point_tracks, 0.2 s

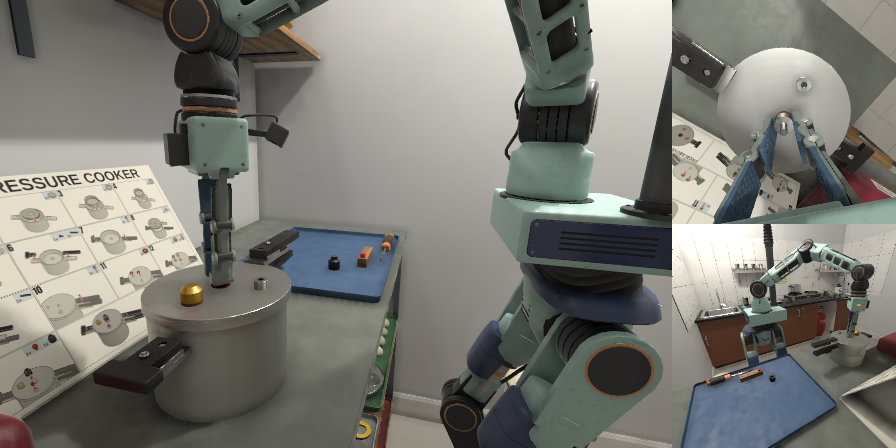R -154 52 461, -2 97 23, 56 20 -80, 24. Base. Camera 1124, 2 -97 -23
0: (212.3, 170.2, 0.433)
1: (212.6, 257.7, 0.478)
2: (222.5, 267.6, 0.443)
base: (0.000, 0.000, 0.000)

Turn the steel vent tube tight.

0: (211.6, 171.1, 0.432)
1: (211.6, 257.3, 0.482)
2: (223.8, 269.7, 0.439)
